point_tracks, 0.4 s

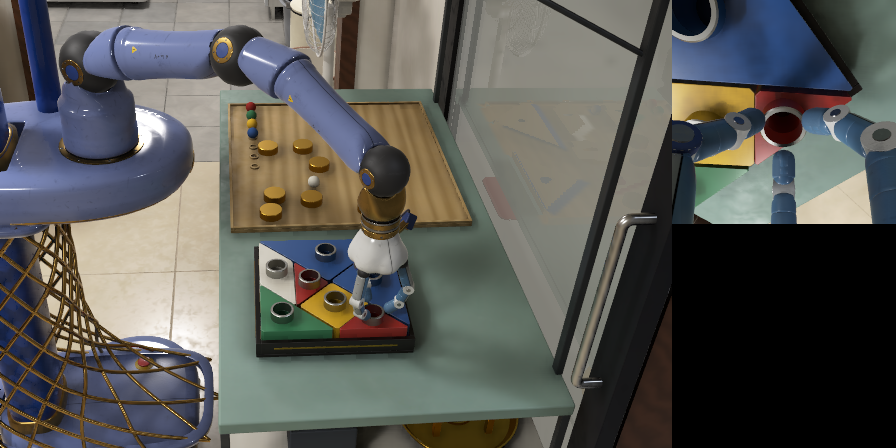R 61 129 1339, -3 81 58, 42 54 -73, 32, tips 0 -24 146, 21 12 146, -21 12 147. Base. Camera 1796, 5 -82 -58
0: (377.6, 243.3, 1.270)
1: (365.8, 293.3, 1.358)
2: (380.3, 312.8, 1.320)
3: (0.000, -0.024, 0.146)
4: (0.021, 0.012, 0.146)
5: (-0.021, 0.012, 0.147)
base: (0.000, 0.000, 0.000)

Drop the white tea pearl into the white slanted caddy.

0: (376.0, 228.9, 1.273)
1: (362.5, 277.4, 1.366)
2: (380.7, 301.4, 1.318)
3: (0.000, -0.032, 0.147)
4: (0.027, 0.016, 0.146)
5: (-0.027, 0.016, 0.147)
